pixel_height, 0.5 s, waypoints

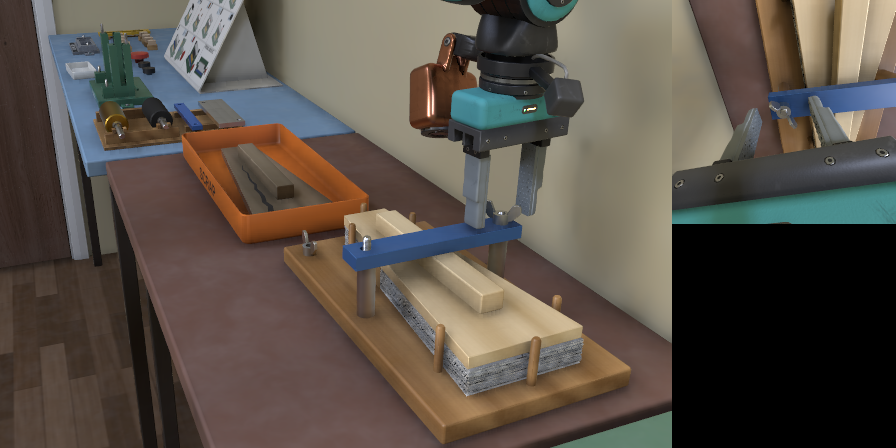R 166 284 689, 0 100 0, -87 0 -50, 56. Camera 389, 0 40 92, 100 0 0

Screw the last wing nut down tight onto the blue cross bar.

R487176136500510500499
